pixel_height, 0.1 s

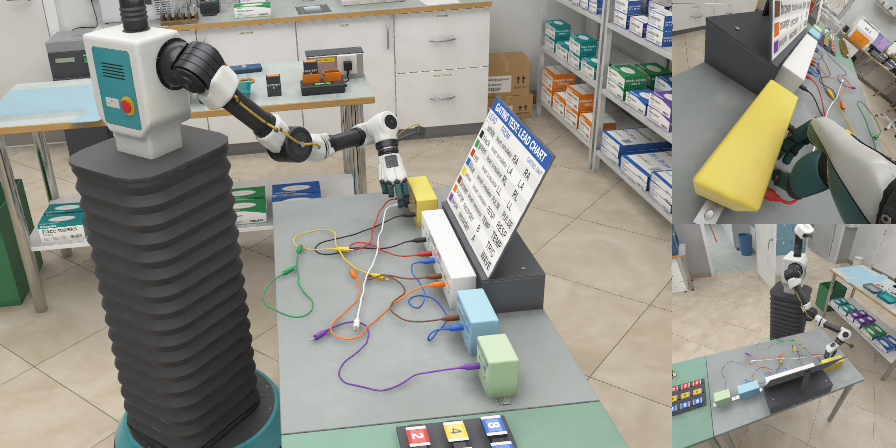R 133 929 2015, 10 99 0, 7 0 -100, 12, tips 14 33 124, 24 60 126, 7 60 125, -10 43 55, -22 42 51. Base. Camera 969, -3 44 90, 100 6 0

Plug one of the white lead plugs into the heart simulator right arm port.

R398201038501498498503t500499500i500502500m501502500r500500500l500500500 B500500500
